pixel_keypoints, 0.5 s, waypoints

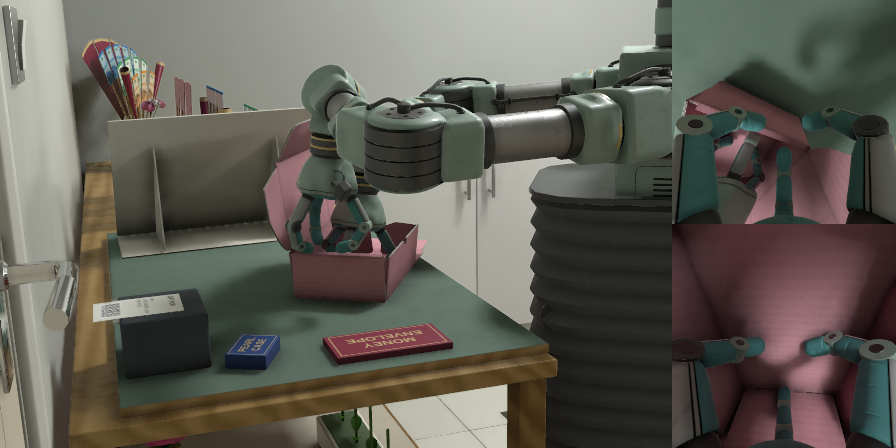R 28 95 1441, -9 99 12, 68 15 -72, 75, tips 0 -31 133, 27 17 131, -64 38 148. L -21 40 1319, -8 96 26, -71 13 -69, 44, tips 0 30 133, 26 -15 132, -26 -15 133. Base. Camera 439, -4 -97 -23

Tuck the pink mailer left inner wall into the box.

R522481497496576500536595497t500500500i501499502m495504498 L491443503469560501501550504t500500500i500500500m500500500 B500500500
